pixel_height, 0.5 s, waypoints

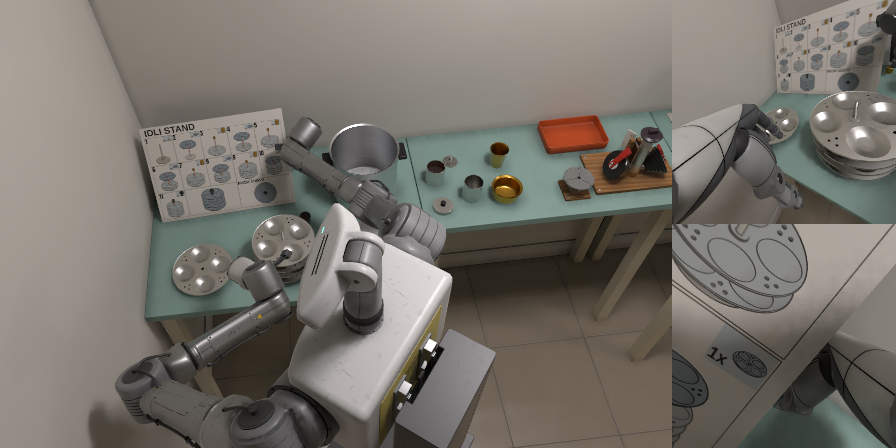R -182 1514 1378, 0 100 0, -17 0 98, 15, tips 15 28 134, 17 73 135, 7 47 79, -11 44 71. L -275 1419 856, 14 97 21, 82 0 -57, 60, tips 10 1 135, 16 -103 136, 7 -47 76, -11 -44 68. Base. Camera 1564, -4 81 59, 100 5 0

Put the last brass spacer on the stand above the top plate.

R300159021500500500495t500503500i500496500m500500501r500500501 L256278144t500500500i500499500m500500500r500500500 B500500500
